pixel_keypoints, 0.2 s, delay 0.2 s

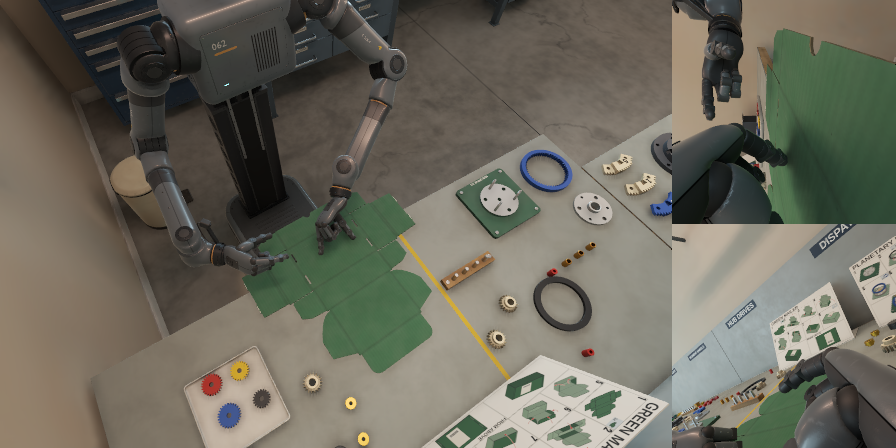R -167 67 1036, 84 -29 45, 53 60 -60, 58, tips 17 -5 124, 28 97 125, 6 44 75, -13 40 67. L 3 57 1123, 35 90 25, 83 -43 37, 62, tips 12 6 124, 29 -101 125, 6 -45 63, -14 -42 57. Base. Camera 1892, 2 -47 -88

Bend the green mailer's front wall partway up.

R398559500434526498445550503t500500500i500500500m500500500r500500500 L487477510514520511490541510t505503500i500500501m500501506r500501506 B500500500
